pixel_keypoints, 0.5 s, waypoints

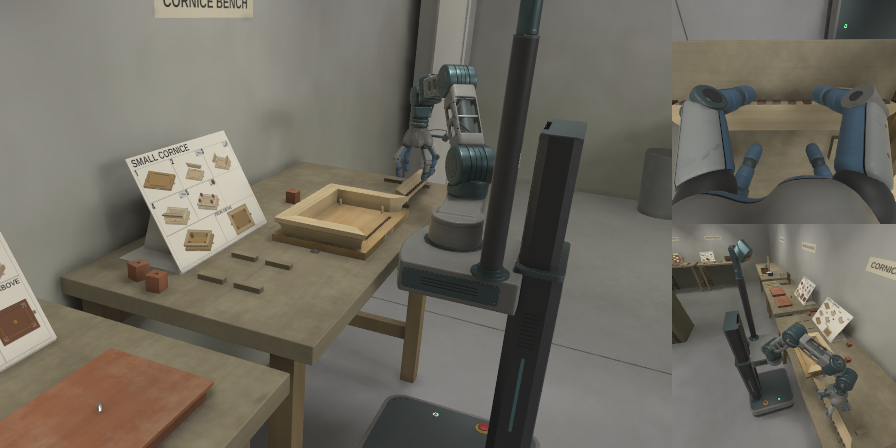R 278 -184 2136, -5 94 34, -93 8 -36, 103, tips 0 -61 158, 61 0 157, 0 61 158, -61 0 157. Base. Camera 642, 5 -94 -34

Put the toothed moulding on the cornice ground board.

R580382504591430503563432505t500506500i493500500m500493500r507500500 B500500500
